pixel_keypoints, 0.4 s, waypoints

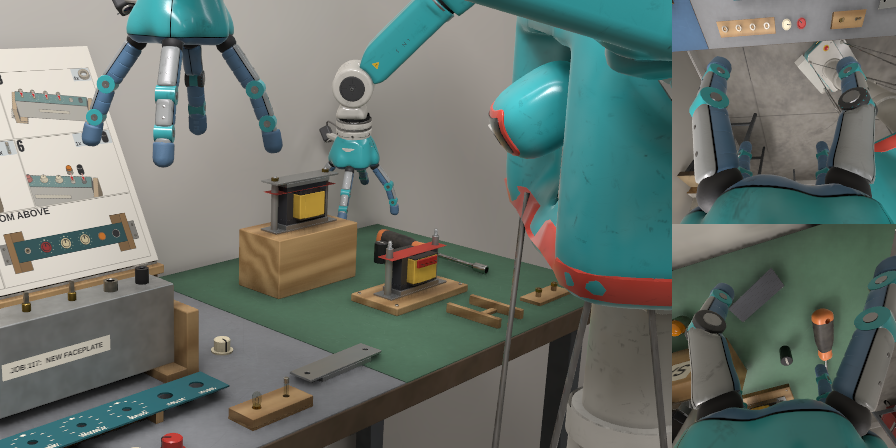R 31 -32 1673, 0 93 38, 98 8 -21, 126, tips 0 -70 123, 96 0 109, 0 70 123, -96 0 109. L -124 -71 785, -3 97 25, 4 -25 97, 126, tips 0 73 123, 73 0 123, 0 -73 123, -73 0 123. Base. Camera 1324, 3 -97 -25

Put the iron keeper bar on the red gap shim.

R516394505475488505557498505t500497500i500500500m500503500r500500500 L345144500
